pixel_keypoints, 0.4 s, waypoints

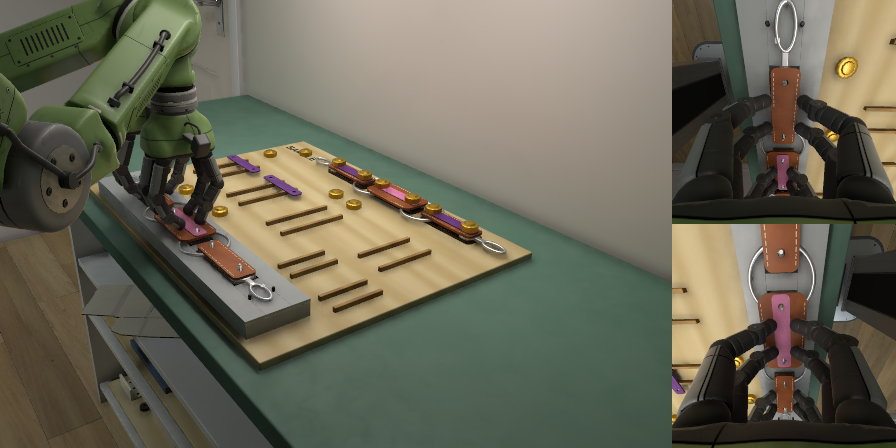R -213 -15 905, -2 90 43, -81 24 -54, 13, tips 19 -15 147, 18 15 146, -18 15 147, -18 -15 147. L -287 -61 998, -2 90 43, 81 -23 53, 27, tips 19 21 147, 18 -22 146, -18 -21 147, -18 21 146. Base. Camera 442, 2 -90 -43

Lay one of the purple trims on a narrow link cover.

R342338494361459495336468492t500500500i500501500m500500500r500500500 L307307495326419493304426498t500495500i500505500m500505500r500495500
